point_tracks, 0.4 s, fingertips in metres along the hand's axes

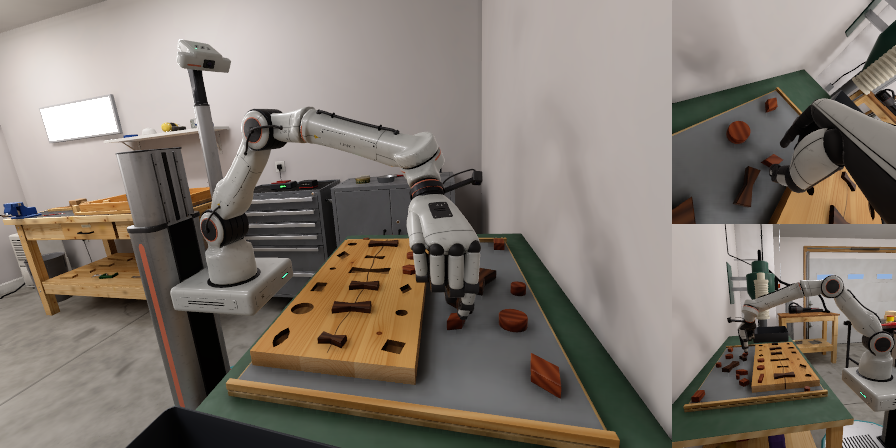R 217 137 607, 10 97 20, 1 20 -98, 21, tips 22 36 176, 22 96 178, 9 62 105, -14 57 94, -31 55 85. Base. Camera 369, -10 -96 -25
0: (453.3, 234.7, 0.583)
1: (451.6, 294.7, 0.627)
2: (459.9, 304.3, 0.587)
3 thumb: (0.022, 0.036, 0.176)
4 index: (0.022, 0.096, 0.178)
5 middle: (0.009, 0.062, 0.105)
6 ring: (-0.014, 0.057, 0.094)
7 little: (-0.031, 0.055, 0.085)
base: (0.000, 0.000, 0.000)

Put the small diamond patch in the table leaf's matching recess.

0: (453.1, 239.2, 0.585)
1: (451.6, 298.7, 0.629)
2: (459.8, 308.5, 0.588)
3 thumb: (0.022, 0.037, 0.176)
5 middle: (0.009, 0.062, 0.104)
7 little: (-0.030, 0.056, 0.084)
